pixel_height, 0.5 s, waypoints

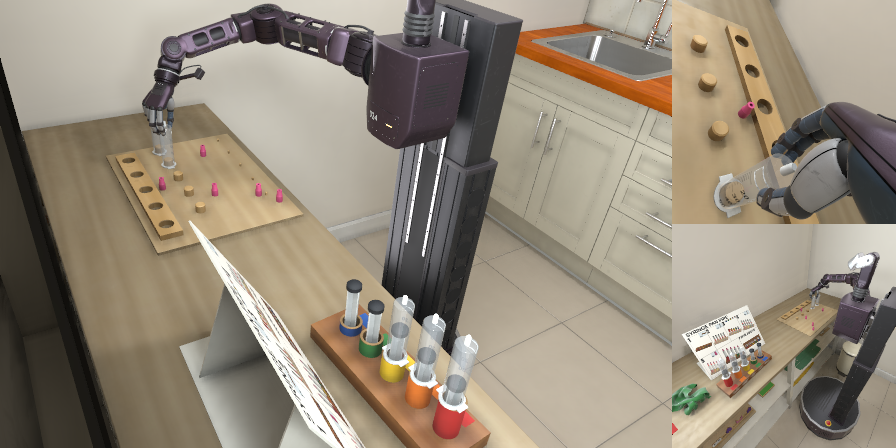R -414 646 1360, 1 100 0, -31 0 -95, 29, tips 13 17 105, 20 58 106, 6 59 106, -9 34 55, -18 32 50. Base. Camera 765, 3 56 83, 100 -6 0

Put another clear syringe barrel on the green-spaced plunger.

R163121136500500500482t501515496i499494499m499493496r500500497l501500498
